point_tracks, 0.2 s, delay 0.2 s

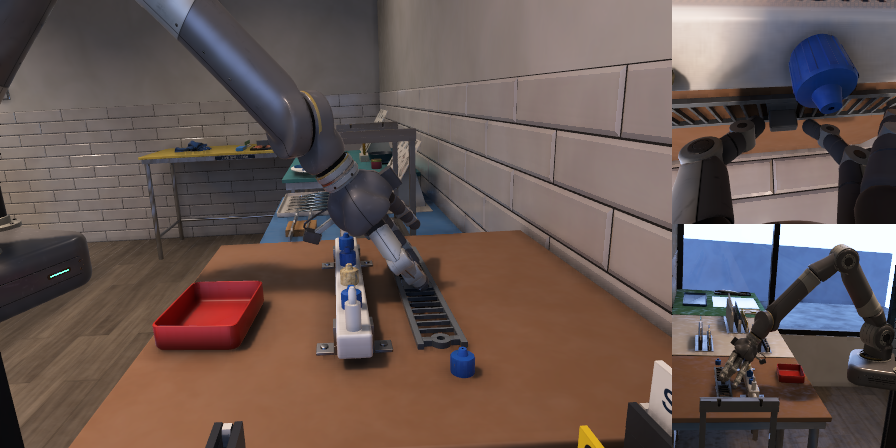R 119 64 749, 61 73 30, -1 -37 93, 48, tips 0 -37 176, 30 121 160, 0 34 178, -30 118 163. Camera 296, -5 -97 -25
0: (365.3, 207.4, 0.713)
1: (415.1, 274.8, 0.718)
2: (408.0, 255.0, 0.781)
3: (0.000, -0.037, 0.176)
4: (0.030, 0.121, 0.160)
5: (0.000, 0.034, 0.178)
6: (-0.030, 0.118, 0.163)

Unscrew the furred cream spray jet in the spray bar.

0: (365.2, 176.9, 0.702)
1: (411.0, 248.3, 0.709)
2: (410.9, 227.3, 0.767)
3: (0.000, -0.036, 0.176)
4: (0.030, 0.125, 0.157)
5: (0.000, 0.033, 0.178)
6: (-0.030, 0.124, 0.157)
